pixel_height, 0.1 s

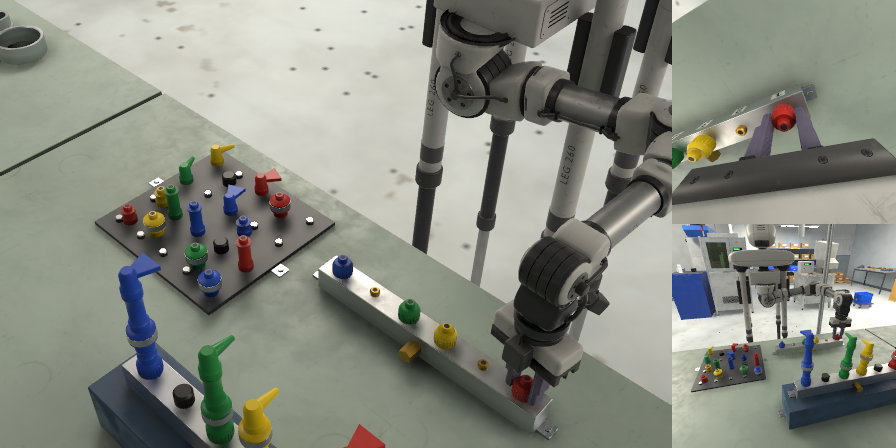R 258 913 672, 0 100 0, 60 0 -80, 31. Base. Camera 966, 0 67 74, 100 0 0

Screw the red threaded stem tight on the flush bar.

R524384053501557499469 B500500500
